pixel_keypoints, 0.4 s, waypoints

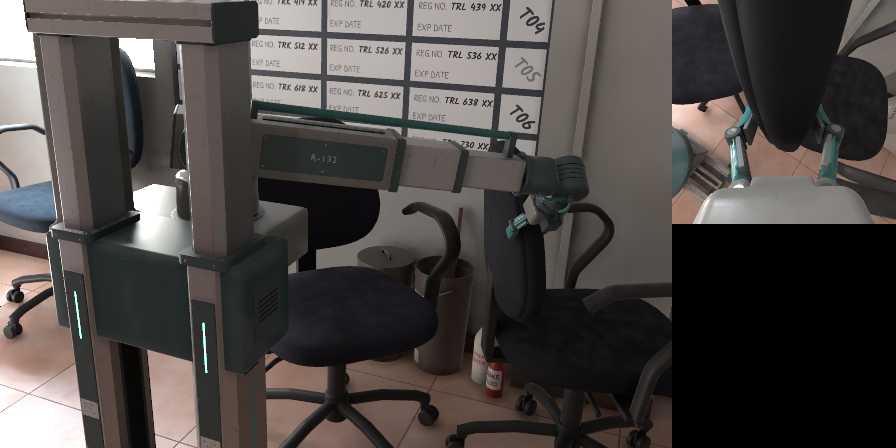R 418 13 1496, -8 43 90, 98 -14 16, 64. Base. Camera 1282, 1 -94 -34

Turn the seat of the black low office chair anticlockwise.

R749483472703528466731515476 B500500500
